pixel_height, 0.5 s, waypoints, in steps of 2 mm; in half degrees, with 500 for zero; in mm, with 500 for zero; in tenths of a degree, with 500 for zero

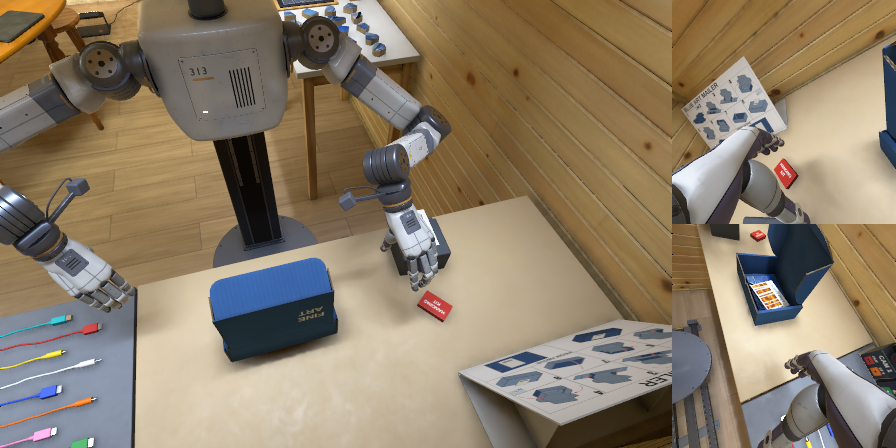R -455 689 386, -22 93 30, 78 35 -52, 96, tips 15 -12 123, 21 106 124, 4 106 125, -13 107 122, -28 103 103. L 147 697 421, 0 100 -4, -54 4 84, 96, tips 15 9 124, 21 -103 125, 4 -102 125, -12 -103 122, -28 -101 104. Base. Camera 1646, 1 80 60, 100 -2 0

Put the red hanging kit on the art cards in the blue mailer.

R105275479t500500500i500500500m500500500r500500500l500501500 L440284459505463501499t500499500i500501500m500500500r500500500l500499500 B500500500
